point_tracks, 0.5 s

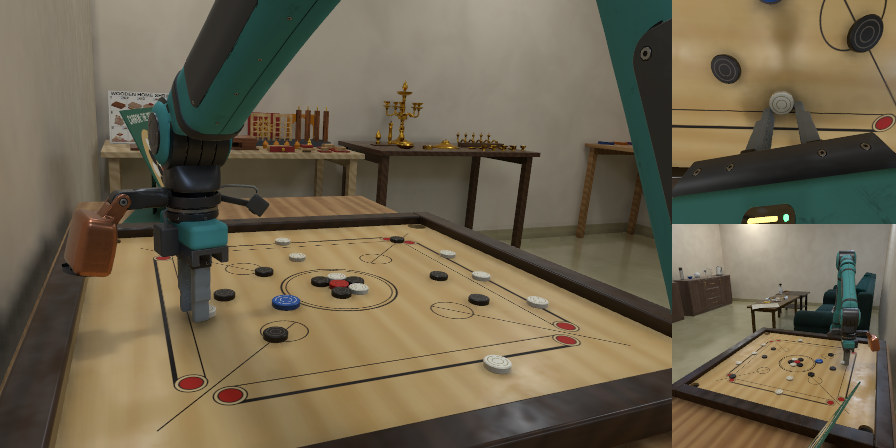R -185 108 669, -4 97 23, 60 21 -77, 30. Base. Camera 289, 5 -97 -23
0: (191.5, 216.0, 0.642)
1: (186.2, 299.3, 0.689)
2: (200.9, 312.1, 0.650)
base: (0.000, 0.000, 0.000)

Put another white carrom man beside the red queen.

0: (261.7, 195.1, 0.697)
1: (252.8, 273.8, 0.743)
2: (269.0, 283.7, 0.706)
